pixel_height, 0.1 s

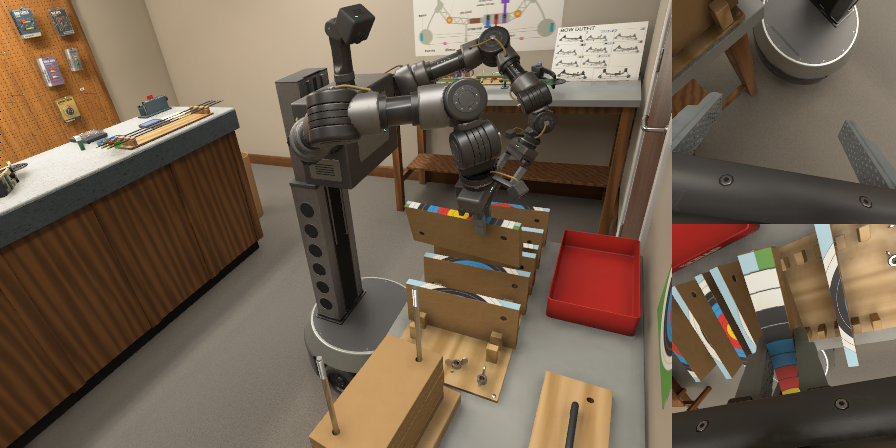R 246 496 773, 17 96 21, -59 27 -76, 20. L 485 661 1317, -53 85 -3, -6 0 100, 110. Base. Camera 785, -7 50 86, 99 14 0

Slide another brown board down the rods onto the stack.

R466216315520520482480 L504175125500500500500 B500500500
